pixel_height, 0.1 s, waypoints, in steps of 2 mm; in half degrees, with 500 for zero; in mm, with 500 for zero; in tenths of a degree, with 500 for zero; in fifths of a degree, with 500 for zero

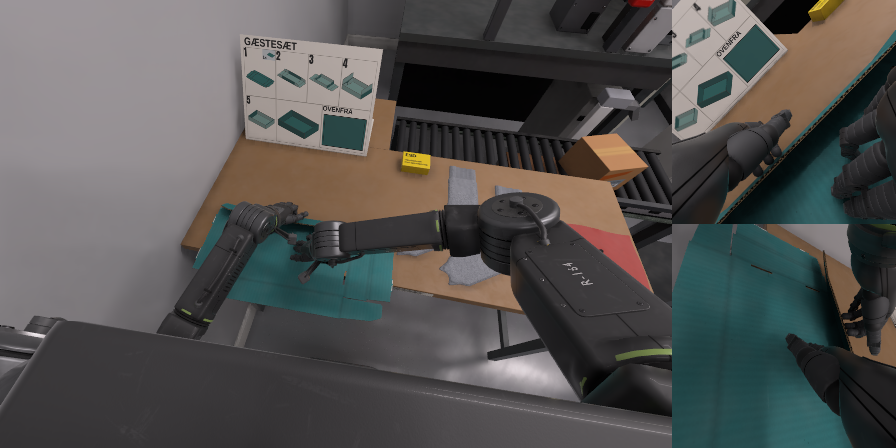R -47 660 267, 17 96 -21, -63 27 73, 27, tips 46 87 63, 21 121 81, 9 132 81, -21 114 83, -33 102 73. L -131 649 375, 0 100 -2, -26 -2 -97, 0, tips 54 -80 67, 19 -71 88, 4 -75 93, -12 -68 89, -27 -87 86. Base. Head 8 59. Camera 1474, 0 86 52, 100 0 0

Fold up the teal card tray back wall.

R317268405497501497498t500500500i500502498m494496505r500500500l500501499 L291217417498500500500t499499500i501503501m500505500r500502501l500499499 B500500500
